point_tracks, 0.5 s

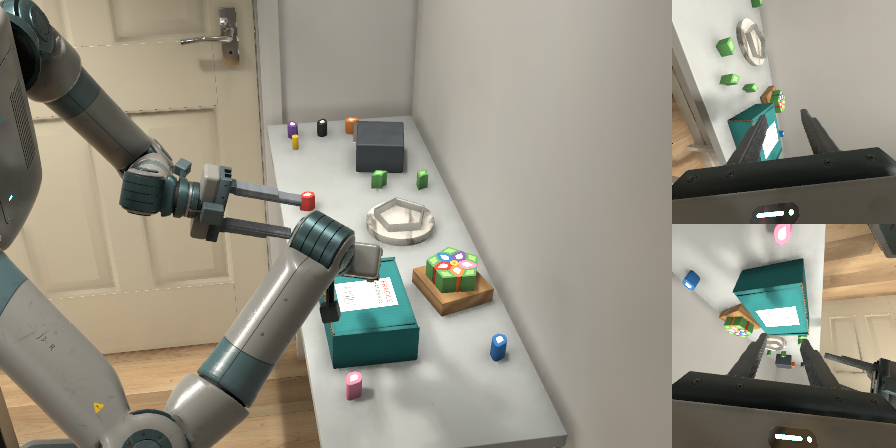R 20 77 1340, 15 19 97, -98 -11 17, 60. L -83 -14 1482, 95 16 27, 28 -82 -50, 60. Base. Camera 1777, 0 -83 -56
0: (336.8, 259.2, 1.223)
1: (372.2, 273.5, 1.333)
2: (323.3, 267.5, 1.347)
10: (222.0, 204.1, 1.450)
11: (294.2, 196.7, 1.462)
12: (282.7, 233.6, 1.503)
base: (0.000, 0.000, 0.000)

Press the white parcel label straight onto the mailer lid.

0: (337.8, 256.3, 1.194)
1: (373.5, 271.2, 1.303)
2: (323.4, 265.0, 1.317)
10: (222.1, 202.5, 1.452)
11: (294.2, 194.8, 1.464)
12: (282.8, 231.8, 1.505)
